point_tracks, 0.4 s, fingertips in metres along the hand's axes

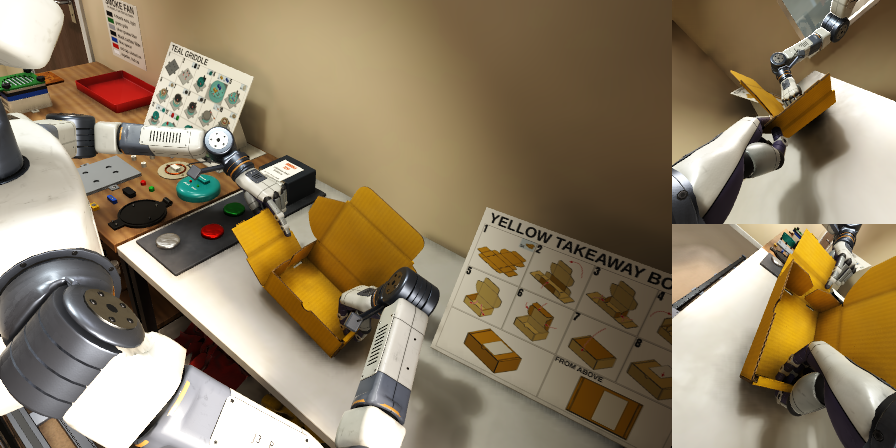R 34 217 981, -8 79 61, -58 -54 61, 10, tips 12 36 123, 21 58 125, 4 64 126, -12 67 122, -27 69 109. L -144 10 1112, 25 90 36, -75 -5 66, 0, tips 31 -82 88, 29 -111 120, 6 -40 63, -10 -38 59, -22 -38 54. Base. Camera 1575, 6 -81 -59
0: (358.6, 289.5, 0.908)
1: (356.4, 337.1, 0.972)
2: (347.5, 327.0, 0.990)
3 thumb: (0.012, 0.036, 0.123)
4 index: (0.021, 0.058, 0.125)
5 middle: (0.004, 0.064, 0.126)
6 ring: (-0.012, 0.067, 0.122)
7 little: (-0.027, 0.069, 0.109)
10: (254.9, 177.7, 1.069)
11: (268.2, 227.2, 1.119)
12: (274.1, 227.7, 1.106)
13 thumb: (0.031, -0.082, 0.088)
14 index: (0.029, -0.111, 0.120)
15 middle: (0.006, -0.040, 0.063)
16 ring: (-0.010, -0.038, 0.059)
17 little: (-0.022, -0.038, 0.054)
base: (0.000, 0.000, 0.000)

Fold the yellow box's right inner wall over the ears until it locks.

0: (358.9, 290.4, 0.909)
1: (355.6, 337.0, 0.975)
2: (349.6, 330.3, 0.987)
3 thumb: (0.011, 0.041, 0.122)
4 index: (0.021, 0.055, 0.124)
5 middle: (0.005, 0.053, 0.122)
6 ring: (-0.012, 0.065, 0.122)
7 little: (-0.028, 0.068, 0.109)
10: (252.8, 169.1, 1.099)
11: (265.8, 218.2, 1.145)
12: (271.2, 218.7, 1.131)
13 thumb: (0.032, -0.081, 0.089)
14 index: (0.029, -0.107, 0.123)
